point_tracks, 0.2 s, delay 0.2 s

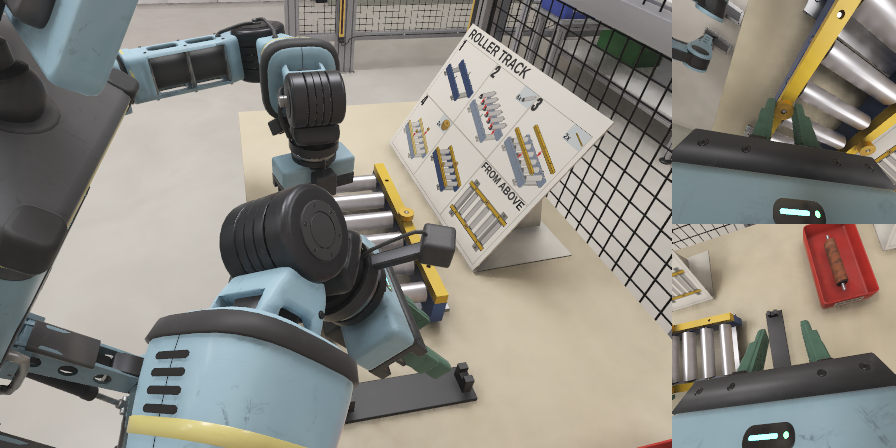R 89 117 467, 61 51 61, 21 64 -74, 46. L -37 -5 746, -4 76 65, 89 -27 37, 25. Base. Camera 564, 4 -76 -65
0: (354.6, 290.1, 0.393)
1: (413.7, 314.9, 0.491)
2: (436.7, 369.9, 0.443)
10: (312.7, 155.6, 0.668)
11: (324.6, 216.1, 0.755)
12: (299.0, 223.6, 0.738)
base: (0.000, 0.000, 0.000)

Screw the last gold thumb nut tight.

0: (354.6, 290.0, 0.394)
1: (413.7, 314.8, 0.491)
2: (436.7, 369.8, 0.443)
10: (312.6, 155.5, 0.668)
11: (328.8, 214.8, 0.757)
12: (294.3, 224.9, 0.735)
